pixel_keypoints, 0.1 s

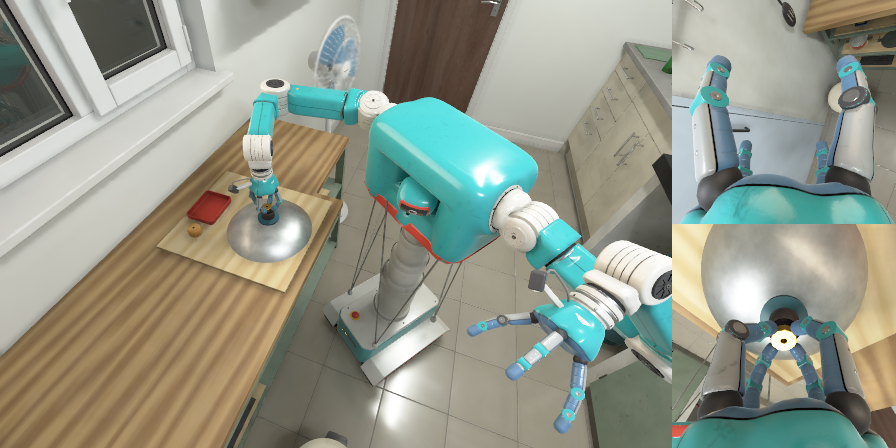R -214 -56 1010, -5 67 75, 24 -72 65, 25, tips 0 -20 122, 19 0 123, 0 19 122, -19 0 123. L 250 209 457, -73 67 7, -52 -63 58, 126, tips 0 73 123, 73 0 123, 0 -73 123, -73 0 123. Base. Camera 847, 6 -66 -75

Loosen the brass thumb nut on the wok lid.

R426427499424478500437465499t500496500i503500500m500504500r496500500 L743637501 B500500500
